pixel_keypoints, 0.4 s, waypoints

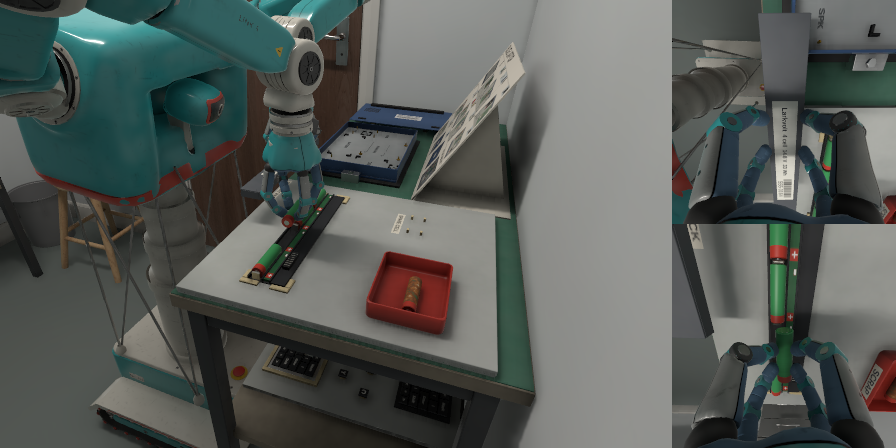R -67 -25 637, -3 86 51, 49 46 -74, 22, tips 0 -16 123, 18 0 123, 0 19 123, -17 0 123. L -89 -150 827, -3 85 52, 90 -21 39, 47, tips 0 32 123, 29 0 122, 0 -29 122, -32 0 123. Base. Camera 385, 3 -85 -52

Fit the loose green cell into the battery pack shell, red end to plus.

R446383509446484500451495518t500509496i485498492m503490496r508498497 L454301500468388496444392503t499467484i466510479m490533480r544508472 B501500500
